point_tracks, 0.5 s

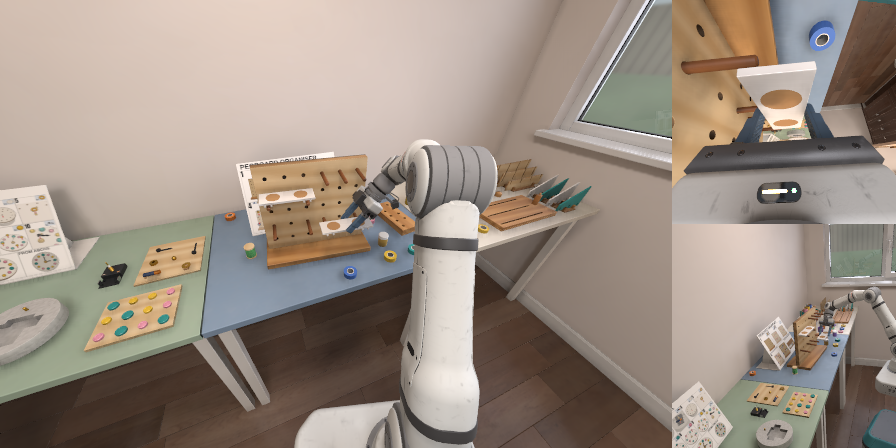R 39 -3 747, -63 70 35, 25 60 -76, 57. Base. Head -5 37. Camera 614, 0 -80 -60
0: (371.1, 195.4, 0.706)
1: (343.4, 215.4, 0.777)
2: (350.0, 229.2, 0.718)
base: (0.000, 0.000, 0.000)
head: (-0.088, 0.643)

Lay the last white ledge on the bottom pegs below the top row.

0: (369.8, 195.1, 0.722)
1: (343.0, 215.1, 0.790)
2: (348.6, 227.1, 0.739)
